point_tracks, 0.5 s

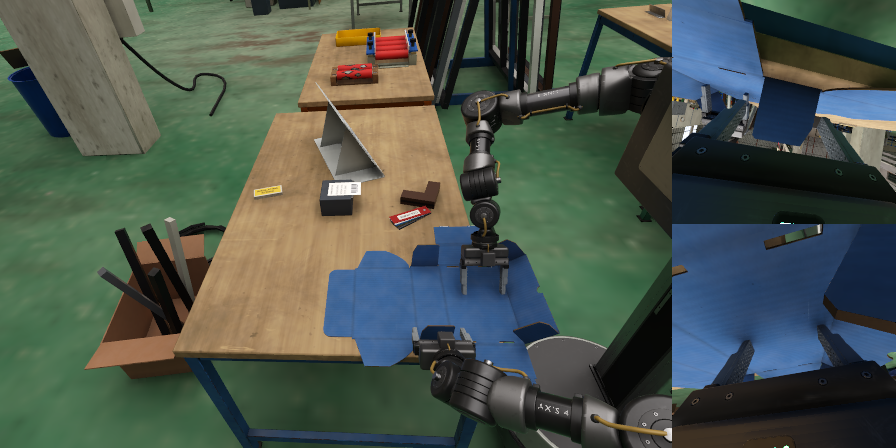R 398 177 1027, 4 98 18, 99 -2 -10, 89. L 244 260 899, 11 -19 98, -99 2 11, 100. Base. Camera 1633, -9 -75 -65
0: (483.3, 245.3, 1.005)
1: (461.3, 288.4, 1.032)
2: (503.1, 288.2, 1.021)
10: (447.1, 360.1, 0.782)
11: (412.1, 332.2, 0.906)
12: (464.0, 332.9, 0.893)
base: (0.000, 0.000, 0.000)

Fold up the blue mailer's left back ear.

0: (483.0, 248.0, 1.011)
1: (461.0, 290.9, 1.039)
2: (502.7, 290.6, 1.027)
10: (460.7, 346.1, 0.787)
11: (424.8, 316.8, 0.909)
12: (475.5, 315.4, 0.895)
